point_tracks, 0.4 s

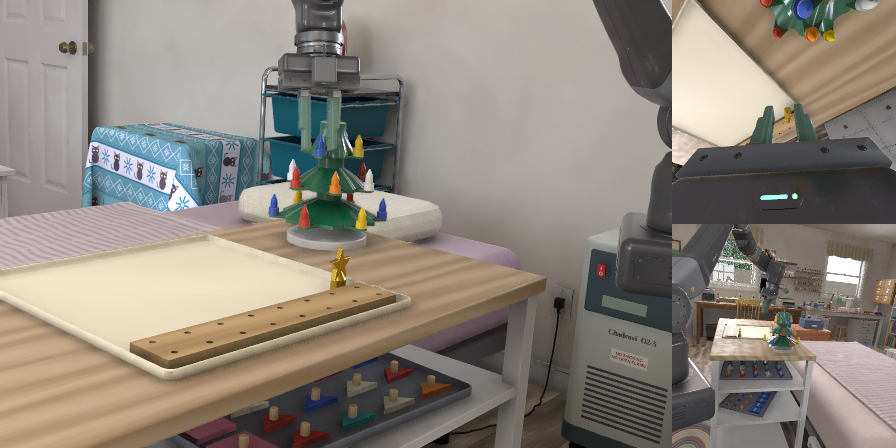R -24 -117 1306, 0 100 -2, 97 0 24, 26. Base. Camera 1158, 6 -97 -22
0: (317.8, 56.8, 1.308)
1: (302.2, 140.3, 1.301)
2: (333.7, 141.0, 1.312)
base: (0.000, 0.000, 0.000)

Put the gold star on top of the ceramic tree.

0: (332.7, 76.7, 1.266)
1: (309.4, 161.9, 1.263)
2: (342.8, 164.3, 1.262)
